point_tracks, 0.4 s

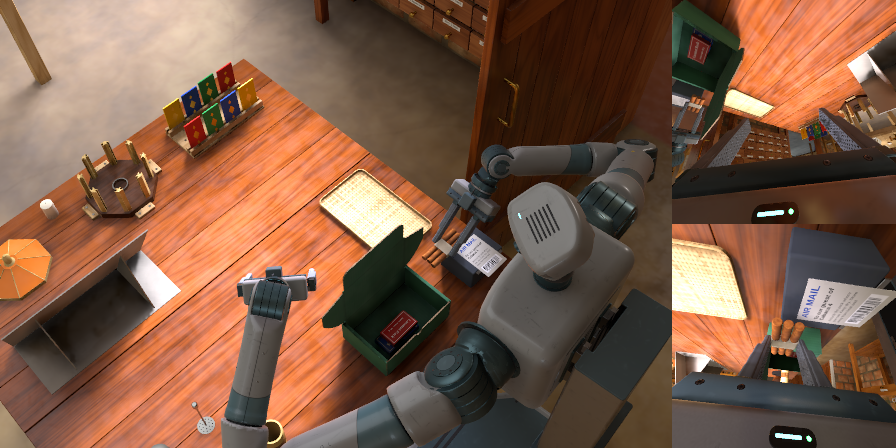R 287 54 2031, -45 81 38, 68 58 -44, 47. L -123 119 1730, 1 -11 99, -100 8 1, 128. Base. Camera 1848, -6 -56 -83
0: (468.2, 206.2, 1.985)
1: (435.1, 236.1, 2.045)
2: (454.2, 251.4, 2.016)
10: (275.4, 286.4, 1.611)
11: (246.8, 278.9, 1.732)
12: (312.9, 273.5, 1.729)
base: (0.000, 0.000, 0.000)

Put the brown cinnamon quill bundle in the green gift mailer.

0: (459.1, 238.9, 1.930)
1: (426.2, 269.8, 1.987)
2: (444.5, 284.6, 1.960)
10: (275.3, 286.4, 1.611)
11: (246.7, 279.0, 1.732)
12: (312.8, 273.5, 1.729)
